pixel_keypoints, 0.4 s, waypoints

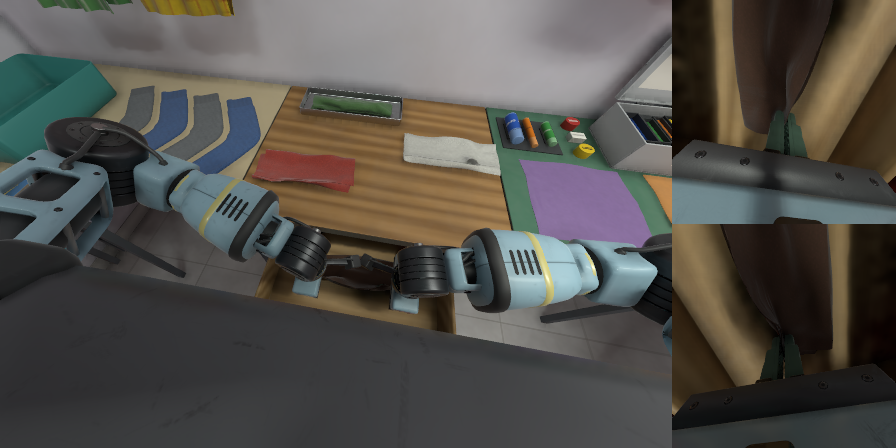R 143 155 546, 5 38 92, 20 -91 37, 5. L -49 129 560, 1 39 92, -18 91 -38, 3. Base. Head 10 60. Camera 1240, 0 -50 -87

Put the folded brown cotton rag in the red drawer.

R570589492558612487559592494 L471568488477589490478579486 B500500500
